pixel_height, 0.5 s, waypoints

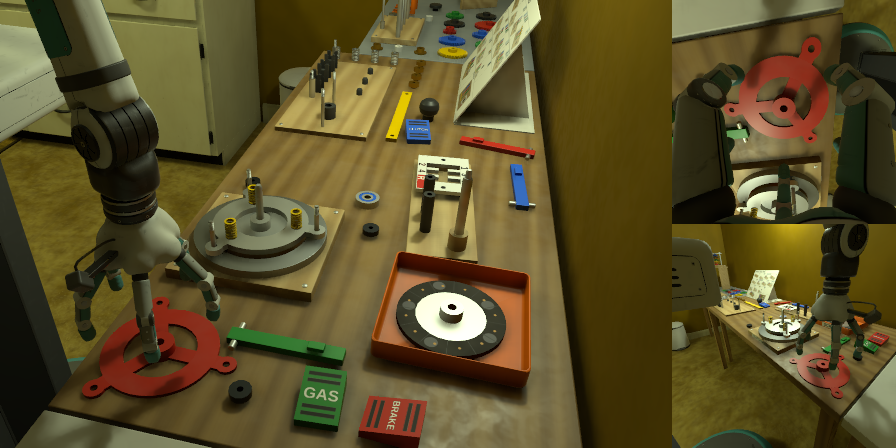R -228 531 576, 0 100 0, -25 0 97, 142, tips 0 -79 147, 75 -24 147, 46 64 147, -46 64 147, -75 -24 147. Camera 613, 1 56 83, 100 -2 0

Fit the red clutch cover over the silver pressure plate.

R152315068500500500467t500513500i480506500m489483500r511485500l518506500
